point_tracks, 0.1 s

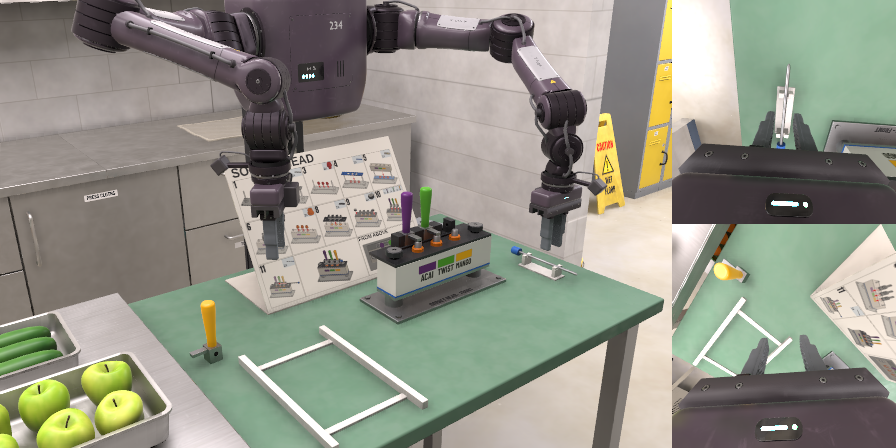R -105 39 1107, 3 93 36, 12 -36 92, 44. L 459 39 1360, 2 94 35, -82 22 -53, 26. Base. Camera 604, -2 -93 -36
0: (269.8, 179.1, 1.064)
1: (270.6, 252.7, 1.078)
2: (278.2, 238.3, 1.137)
10: (556.3, 187.5, 1.318)
11: (543.5, 243.8, 1.348)
12: (557.3, 238.8, 1.372)
base: (0.000, 0.000, 0.000)

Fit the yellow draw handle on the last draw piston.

0: (243.0, 191.5, 1.043)
1: (244.1, 266.5, 1.056)
2: (252.9, 251.3, 1.115)
10: (556.2, 187.7, 1.317)
11: (543.4, 244.0, 1.348)
12: (557.2, 239.0, 1.372)
